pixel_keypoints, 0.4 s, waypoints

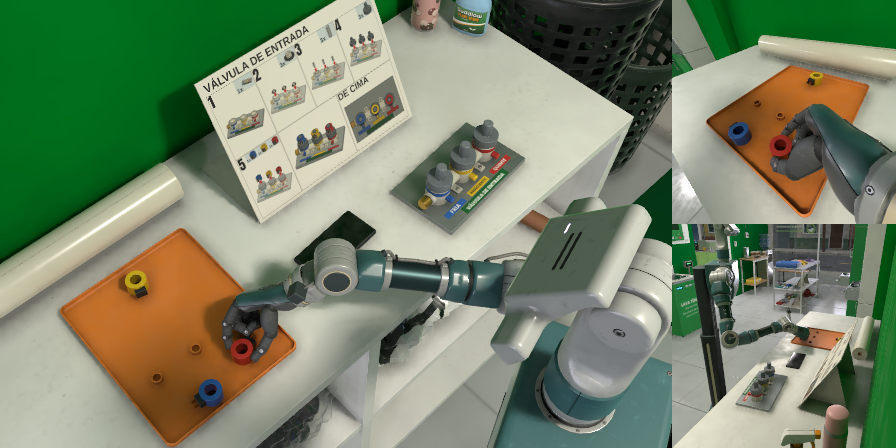R -158 210 1320, -30 91 28, -89 -37 25, 21, tips 15 22 124, 15 72 125, 6 44 74, -10 40 66, -21 39 60. Base. Camera 2127, 1 -58 -81

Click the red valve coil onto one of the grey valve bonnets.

R426587496412684499400676496t504541484i506460483m500500495r500500495l501500496 B500500500
